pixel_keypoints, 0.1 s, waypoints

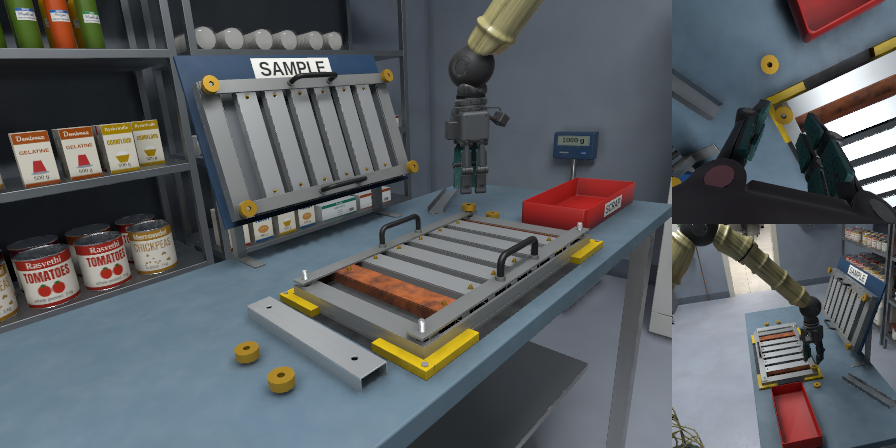R 283 -89 889, 8 95 30, -3 30 -95, 46. Base. Camera 295, -8 -95 -29

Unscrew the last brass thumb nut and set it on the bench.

R632375510627453510636464510 B500500500
